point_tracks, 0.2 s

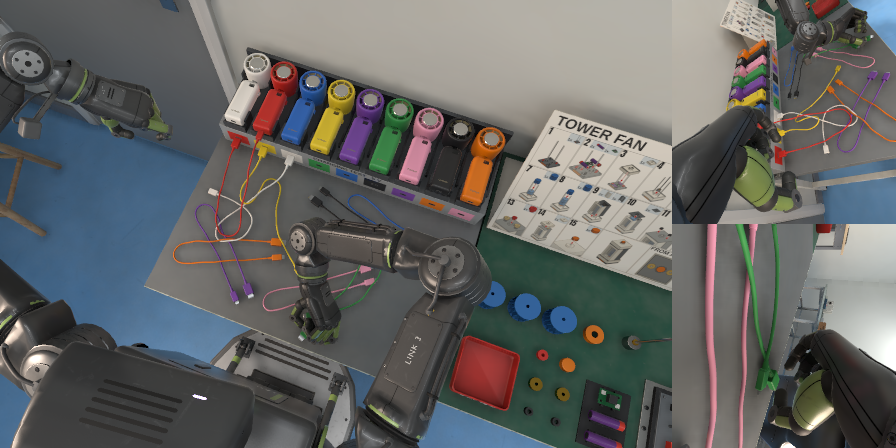R -63 231 908, -51 74 43, 76 62 -18, 14, tips 17 27 106, 17 68 108, 6 44 74, -10 40 66, -22 39 60. L -353 -160 819, 0 32 95, -100 -7 3, 26, tips 16 -19 106, 16 -75 107, 6 -44 74, -10 -40 66, -21 -39 59. Base. Camera 951, 1 -32 -95
0: (334.0, 295.0, 0.856)
1: (298.3, 328.4, 0.911)
2: (310.7, 339.4, 0.905)
3: (0.017, 0.027, 0.106)
4: (0.017, 0.068, 0.108)
5: (0.006, 0.044, 0.074)
6: (-0.010, 0.040, 0.066)
7: (-0.022, 0.039, 0.060)
10: (116.2, 100.3, 0.706)
11: (134.8, 136.8, 0.820)
12: (158.8, 138.4, 0.819)
13: (0.016, -0.019, 0.106)
14: (0.016, -0.075, 0.107)
15: (0.006, -0.044, 0.074)
16: (-0.010, -0.040, 0.066)
17: (-0.021, -0.039, 0.059)
base: (0.000, 0.000, 0.000)

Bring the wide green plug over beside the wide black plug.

0: (333.5, 294.9, 0.859)
1: (298.1, 328.2, 0.914)
2: (310.5, 339.3, 0.907)
10: (116.3, 100.3, 0.706)
11: (134.8, 136.8, 0.820)
12: (158.8, 138.4, 0.819)
16: (-0.010, -0.040, 0.065)
17: (-0.022, -0.039, 0.059)
